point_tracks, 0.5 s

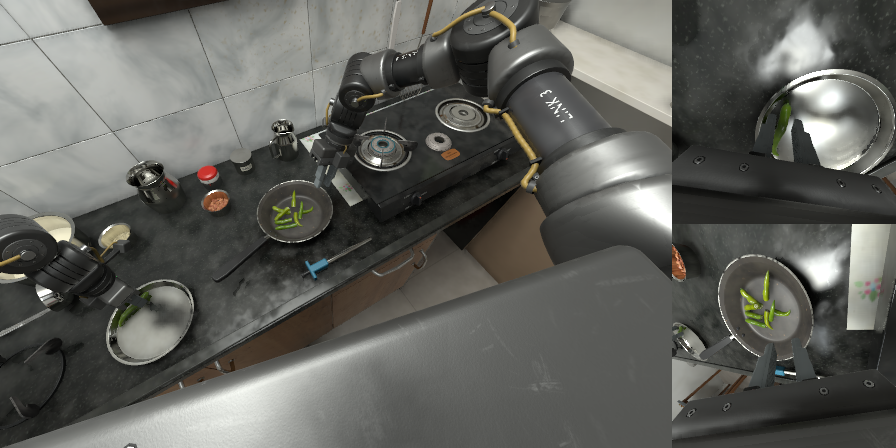R -36 -116 727, -32 70 64, 77 -19 60, 23. L -499 188 655, -1 53 85, 89 39 -24, 23. Base. Head -17 58. Camera 683, 0 -53 -85
0: (336.0, 142.5, 0.651)
1: (315.6, 182.0, 0.714)
2: (327.9, 180.5, 0.740)
10: (98.8, 281.9, 0.553)
11: (141.2, 302.3, 0.650)
12: (129.0, 294.4, 0.660)
base: (0.000, 0.000, 0.000)
head: (-0.297, 1.013)

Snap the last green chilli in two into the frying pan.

0: (336.1, 142.6, 0.651)
1: (315.7, 182.1, 0.714)
2: (328.1, 180.6, 0.740)
10: (103.6, 285.2, 0.561)
11: (144.8, 304.8, 0.658)
12: (132.7, 297.0, 0.668)
